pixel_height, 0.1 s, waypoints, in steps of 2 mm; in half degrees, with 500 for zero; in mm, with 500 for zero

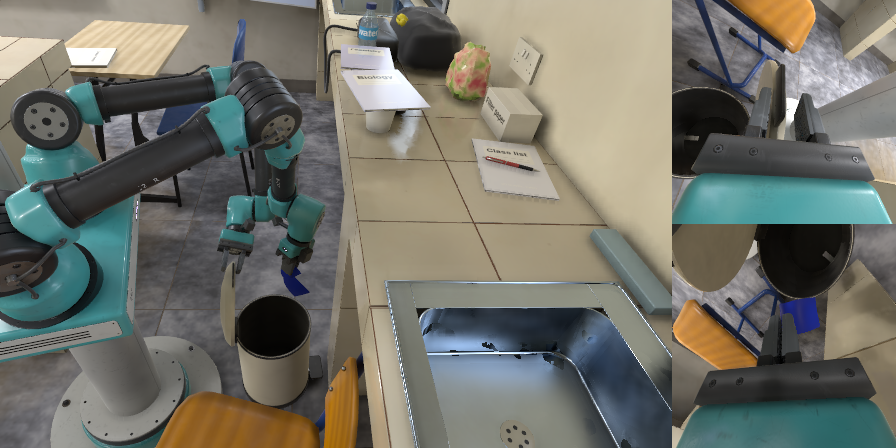R -73 872 792, -25 95 -16, 61 28 74, 2. L -234 883 794, -2 36 -93, -95 -29 -9, 31. Camera 1491, 5 66 75, 100 -7 0

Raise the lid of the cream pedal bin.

R287278283503499497501 L221266305503504496499
